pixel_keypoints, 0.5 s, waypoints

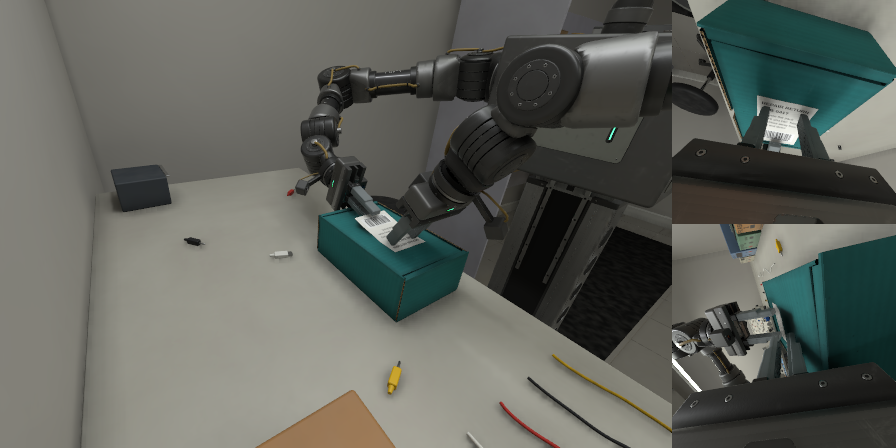R 69 -21 598, 52 66 -54, -23 72 65, 10. L 120 18 535, -34 55 76, -82 21 -53, 40. Base. Camera 1159, 6 -88 -47

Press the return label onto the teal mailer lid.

R501427502535469500530490506 L608452503553523501579510505 B500500500
